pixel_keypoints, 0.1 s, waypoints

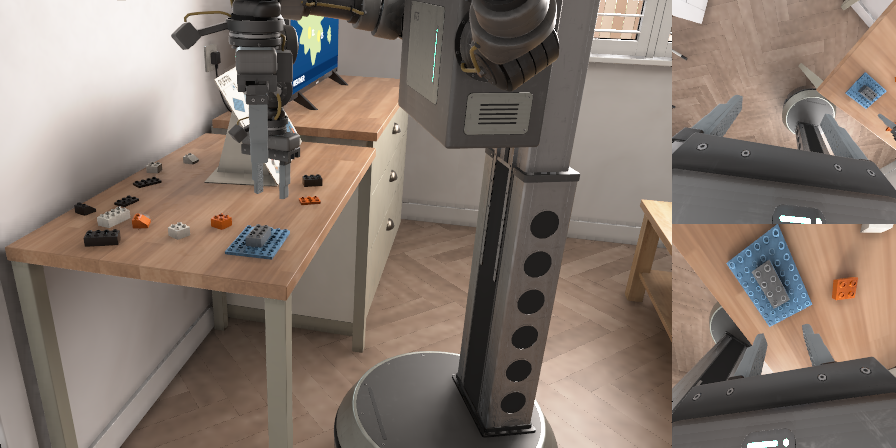R -133 -70 1214, -3 92 39, -89 -20 42, 50. L -102 -111 778, -2 92 40, -14 -40 91, 110. Base. Camera 516, 2 -92 -40

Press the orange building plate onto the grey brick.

R453347561463434552444422565 L420233500422355500424395500 B500500500
